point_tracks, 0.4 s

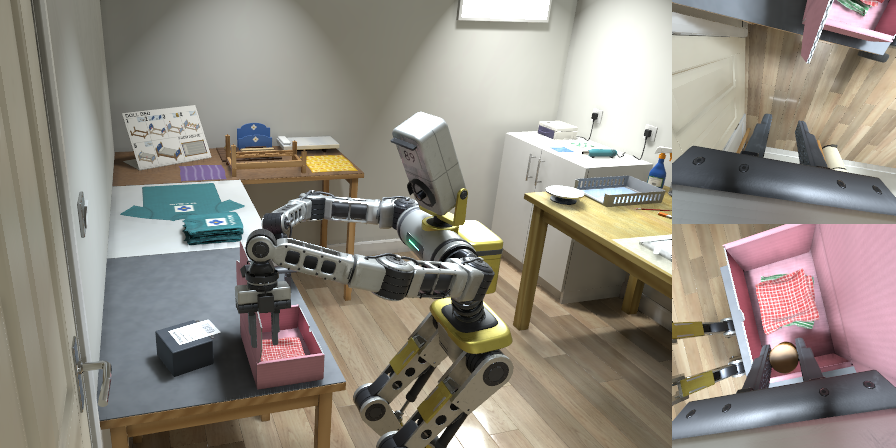R -152 207 1668, 6 100 1, -96 6 -27, 33. L -153 248 1308, 1 98 22, 96 -7 27, 34. Base. Camera 955, 4 -93 -38
0: (276.4, 255.1, 1.666)
1: (288.7, 297.9, 1.675)
2: (269.7, 299.8, 1.661)
10: (261.6, 285.4, 1.283)
11: (275.9, 337.3, 1.316)
12: (250.9, 340.3, 1.301)
base: (0.000, 0.000, 0.000)

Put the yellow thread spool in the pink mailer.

0: (272.9, 274.2, 1.684)
1: (283.6, 316.6, 1.692)
2: (267.8, 318.3, 1.680)
10: (261.5, 285.4, 1.283)
11: (275.9, 337.3, 1.316)
12: (250.9, 340.4, 1.301)
